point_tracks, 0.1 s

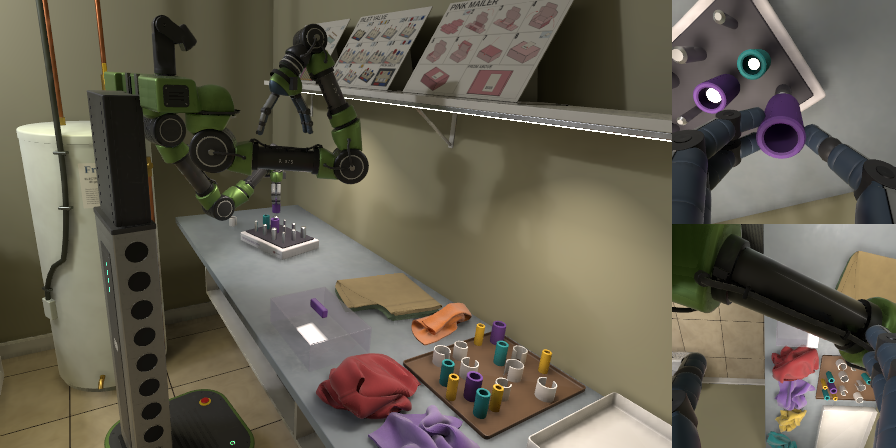R -137 -256 1185, -6 95 31, 79 -15 59, 126, tips 0 -75 146, 12 74 147, -12 74 147. L -277 -113 2055, -5 95 31, -10 -32 94, 29, tips 0 23 145, 12 -23 146, -12 -24 146. Base. Camera 1590, 5 -95 -32
0: (284.9, 80.6, 1.147)
1: (259.7, 128.3, 1.142)
2: (306.7, 127.0, 1.228)
3: (0.000, -0.075, 0.146)
4: (0.012, 0.074, 0.147)
5: (-0.012, 0.074, 0.147)
10: (275.5, 173.4, 2.017)
11: (275.4, 197.4, 2.078)
12: (275.1, 200.2, 2.032)
13: (0.000, 0.023, 0.145)
14: (0.012, -0.023, 0.146)
15: (-0.012, -0.024, 0.146)
base: (0.000, 0.000, 0.000)

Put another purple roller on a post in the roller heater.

0: (285.0, 80.7, 1.147)
1: (259.8, 128.3, 1.142)
2: (306.8, 127.1, 1.228)
10: (275.3, 177.6, 2.023)
11: (275.2, 201.8, 2.077)
12: (274.9, 203.9, 2.044)
13: (0.000, 0.014, 0.142)
14: (0.012, -0.015, 0.144)
15: (-0.012, -0.016, 0.144)
